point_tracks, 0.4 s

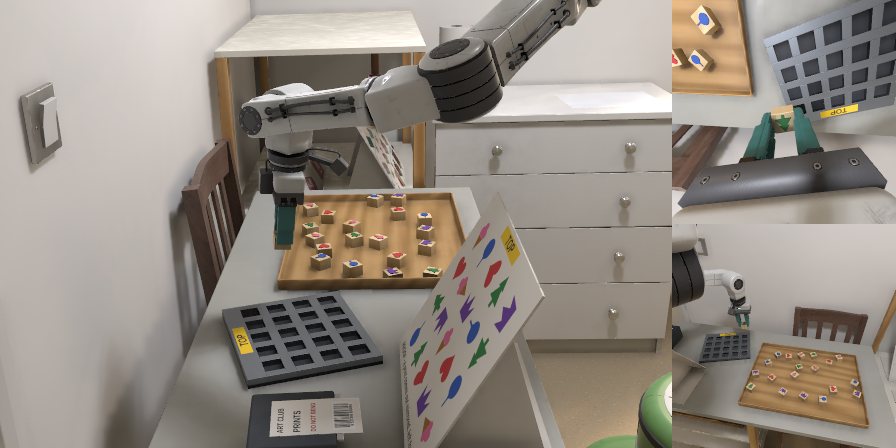R -91 15 1386, -8 91 42, 16 42 -89, 29. Base. Camera 660, -3 -93 -36
0: (286.4, 167.1, 1.336)
1: (281.3, 225.5, 1.408)
2: (284.3, 237.7, 1.365)
base: (0.000, 0.000, 0.000)

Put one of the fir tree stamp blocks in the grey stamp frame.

0: (273.2, 209.8, 1.246)
1: (267.4, 273.4, 1.306)
2: (269.1, 279.5, 1.288)
